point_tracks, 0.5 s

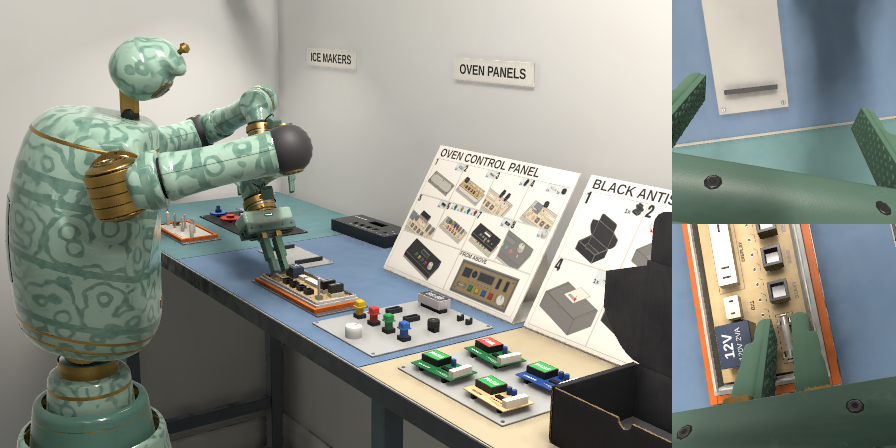R -118 87 1863, 30 91 -29, -85 12 -51, 13. L -163 -83 2105, 10 98 -18, -97 6 -23, 110. Base. Camera 556, 0 -97 -23
0: (261.6, 212.5, 1.897)
1: (284.9, 264.0, 1.872)
2: (270.8, 266.3, 1.855)
10: (260.8, 138.1, 2.127)
11: (237.5, 189.0, 2.090)
12: (292.6, 186.2, 2.120)
base: (0.000, 0.000, 0.000)

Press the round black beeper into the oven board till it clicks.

0: (287.0, 196.6, 1.830)
1: (315.1, 249.9, 1.813)
2: (292.1, 253.6, 1.786)
10: (260.7, 138.1, 2.127)
11: (237.4, 189.0, 2.090)
12: (292.5, 186.3, 2.119)
